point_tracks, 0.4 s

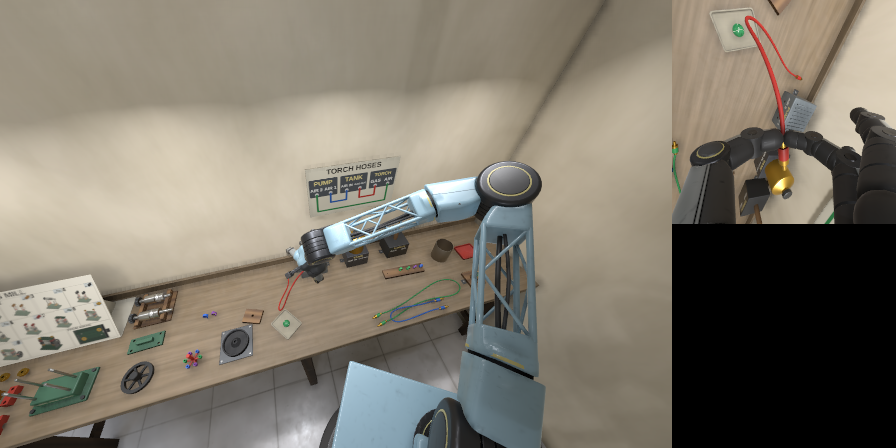R -107 165 870, -21 37 91, -56 -80 19, 0, tips 0 -13 159, 30 95 176, 0 9 162, -30 95 176. Base. Head 15 45. Camera 1828, 0 -71 -71
0: (310.7, 258.8, 0.761)
1: (308.7, 267.8, 0.868)
2: (305.9, 263.5, 0.872)
3: (0.000, -0.013, 0.159)
4: (0.030, 0.095, 0.176)
5: (0.000, 0.009, 0.162)
6: (-0.030, 0.095, 0.176)
base: (0.000, 0.000, 0.000)
head: (0.269, 0.785)

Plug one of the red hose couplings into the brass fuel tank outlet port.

0: (341.0, 266.0, 0.744)
1: (336.3, 272.6, 0.854)
2: (332.3, 269.2, 0.856)
3: (0.000, 0.000, 0.150)
5: (0.000, -0.013, 0.147)
